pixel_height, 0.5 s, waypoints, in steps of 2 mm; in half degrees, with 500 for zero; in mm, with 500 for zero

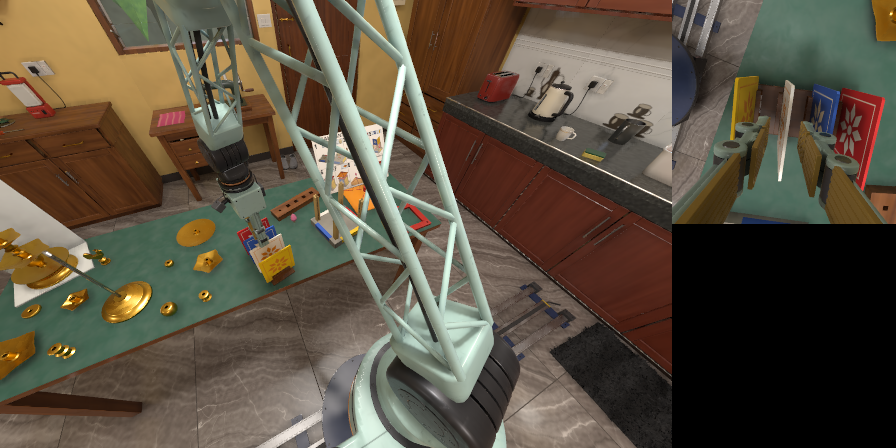R -269 623 492, 0 100 0, -63 0 77, 34. Camera 1585, 0 75 66, 100 0 0

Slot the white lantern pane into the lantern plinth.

R263245455
